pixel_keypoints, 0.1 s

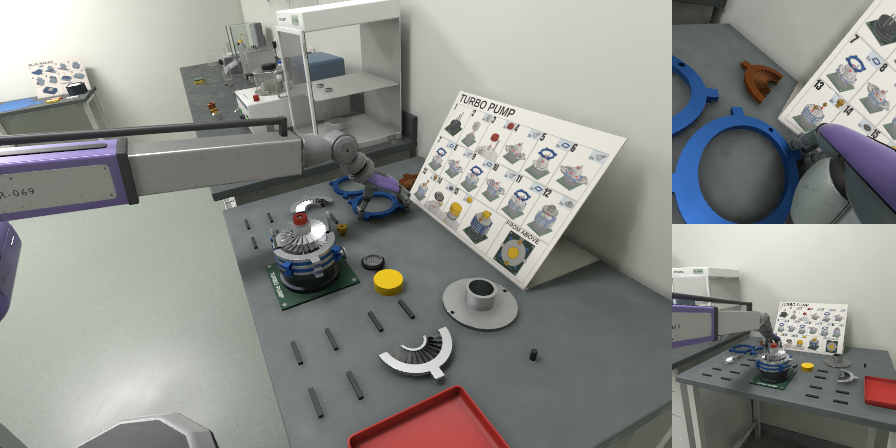R 123 -35 963, 7 84 54, 95 -23 23, 93, tips 15 -14 120, 21 108 117, 4 111 120, -12 110 117, -29 105 96. Base. Camera 516, -11 -84 -54

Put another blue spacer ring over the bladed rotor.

R545417501527486501563473500t500508502i500499501m500499500r500493502l500495503 B500500500
